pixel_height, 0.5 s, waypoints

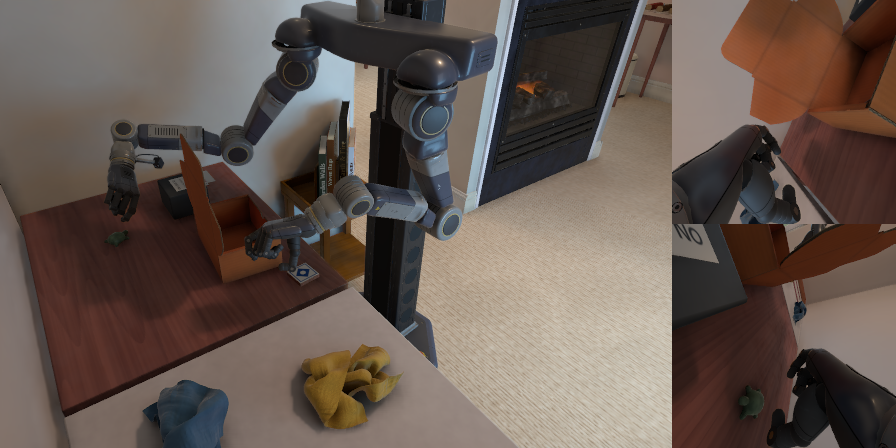R -566 686 1029, -37 79 -49, 65 -15 -74, 30, tips 16 16 107, 16 78 108, 6 44 75, -10 41 66, -22 39 60. L -147 642 783, -37 85 -38, 92 38 -5, 29, tips 16 -17 107, 16 -78 108, 6 -44 74, -10 -40 66, -22 -39 59. Base. Camera 748, 0 56 83, 100 0 0

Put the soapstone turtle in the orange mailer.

R113230039513475511499t500500500i500500500m500500500r500500501l501500501 L265266106500500500501t500500500i501500500m500500500r500499499l501500500 B500500500
